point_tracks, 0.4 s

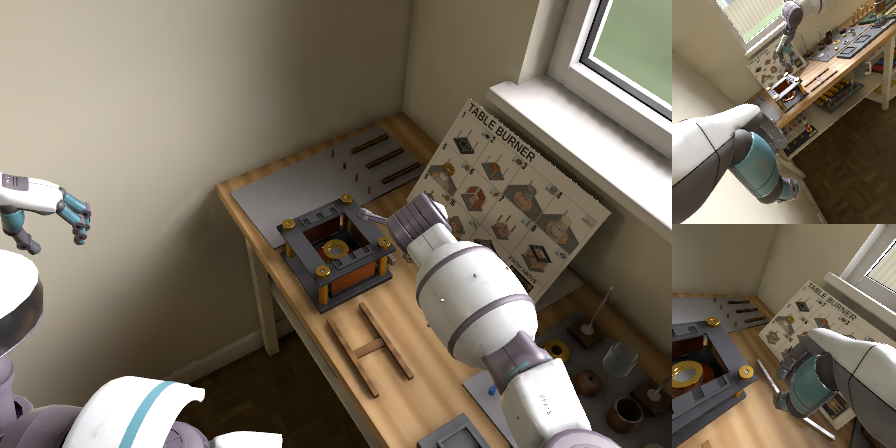R 162 49 1219, -5 60 80, 50 -68 54, 22, tips 21 37 153, 33 79 155, 9 79 155. L -519 29 1105, 1 66 75, -93 28 -23, 58, tips 21 -19 153, 30 -97 154, 6 -97 155. Base. Camera 1100, 0 -66 -75
0: (424.3, 210.6, 1.124)
1: (409.9, 254.2, 1.208)
2: (418.6, 239.9, 1.231)
3: (0.021, 0.037, 0.153)
4: (0.033, 0.079, 0.155)
5: (0.009, 0.079, 0.155)
10: (28.7, 193.7, 1.015)
11: (32.2, 244.8, 1.096)
12: (76.1, 232.8, 1.114)
13: (0.021, -0.019, 0.153)
14: (0.030, -0.097, 0.154)
15: (0.006, -0.097, 0.155)
base: (0.000, 0.000, 0.000)

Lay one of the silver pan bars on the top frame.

0: (479.3, 229.5, 1.108)
1: (459.3, 270.5, 1.195)
2: (468.9, 256.3, 1.216)
3: (0.022, 0.037, 0.153)
4: (0.033, 0.080, 0.155)
5: (0.009, 0.079, 0.154)
10: (28.8, 193.7, 1.015)
11: (32.2, 244.8, 1.096)
12: (76.0, 232.8, 1.114)
13: (0.022, -0.019, 0.153)
14: (0.030, -0.098, 0.155)
15: (0.006, -0.097, 0.154)
